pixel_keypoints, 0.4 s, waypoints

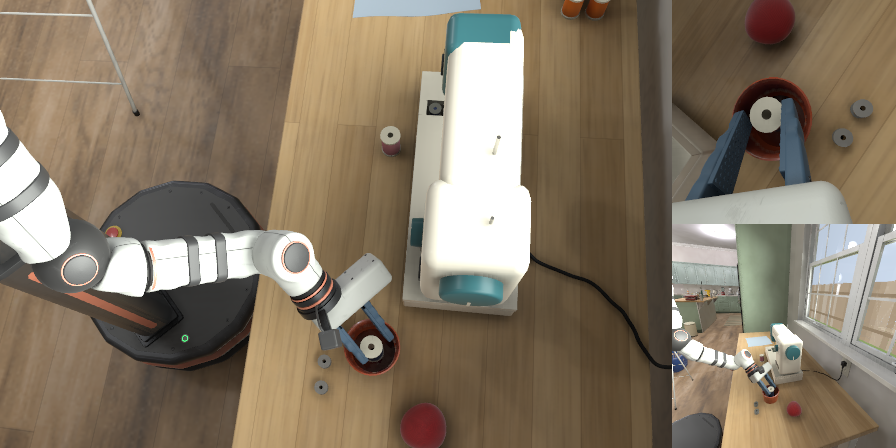R 40 193 940, 53 72 44, -76 64 -13, 40. Camera 1000, -12 -32 -94

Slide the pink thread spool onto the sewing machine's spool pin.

R478605482
